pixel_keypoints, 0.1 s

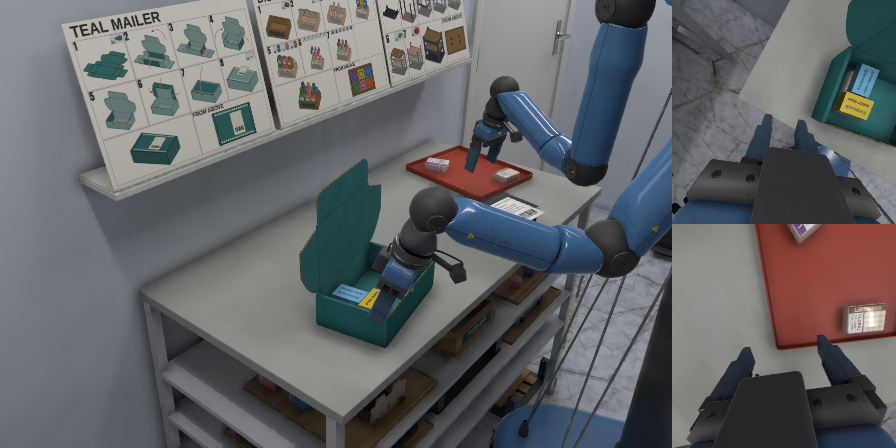R 409 -174 1851, -15 79 59, 74 -31 60, 90. L 79 150 1157, -34 76 55, 34 -45 83, 34. Base. Camera 840, 0 -88 -48

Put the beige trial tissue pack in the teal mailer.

R665346520641408520664394518 L570550500
